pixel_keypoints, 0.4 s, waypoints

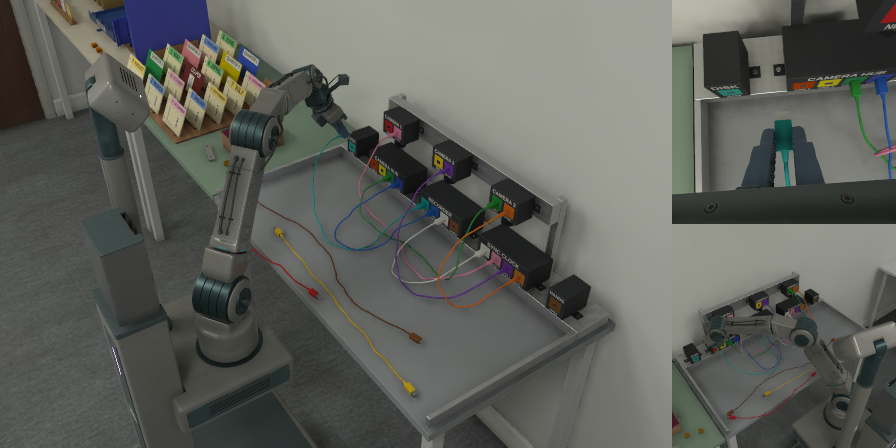R 19 -266 2122, 44 53 72, 53 50 -69, 14. Base. Camera 1279, -2 -79 -62

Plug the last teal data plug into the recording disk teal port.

R484339544499374541503378546 B500500500
